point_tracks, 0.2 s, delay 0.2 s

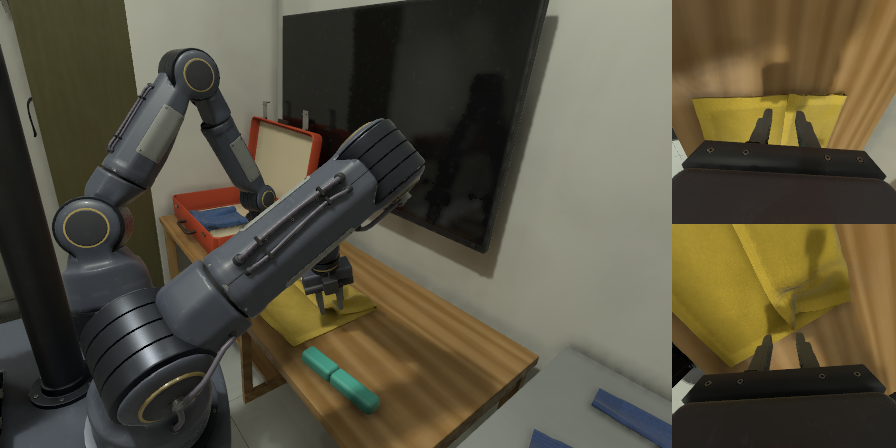R -12 195 875, 10 84 54, 96 -22 17, 33. L -145 120 1031, 22 83 51, 78 -47 42, 33. Base. Camera 581, 6 -92 -39
0: (324.3, 265.9, 0.810)
1: (319.2, 308.1, 0.870)
2: (340.8, 302.2, 0.879)
10: (269.7, 230.8, 0.969)
11: (290.9, 261.1, 1.042)
12: (275.0, 270.9, 1.020)
base: (0.000, 0.000, 0.000)

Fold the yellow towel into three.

0: (315.0, 267.9, 0.794)
1: (306.1, 314.7, 0.839)
2: (327.1, 307.4, 0.860)
10: (261.9, 231.9, 0.951)
11: (277.4, 267.0, 1.018)
12: (260.1, 274.5, 0.991)
